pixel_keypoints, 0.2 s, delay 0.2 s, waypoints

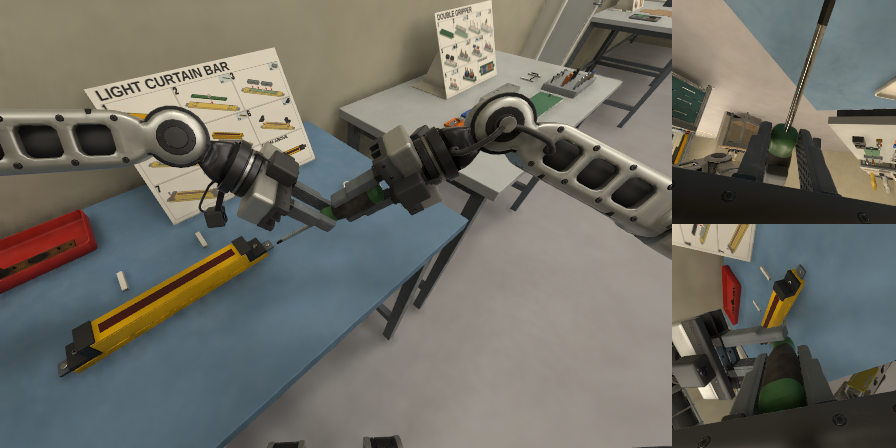R 16 -27 383, -80 42 42, 59 52 62, 29. L -16 -14 395, 77 40 50, -4 -75 66, 26. Base. Head -2 49. Camera 466, 0 -66 -75

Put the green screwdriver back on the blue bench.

R586410500502460508517483492 L416427500488472492489498508 B498500485 E498499
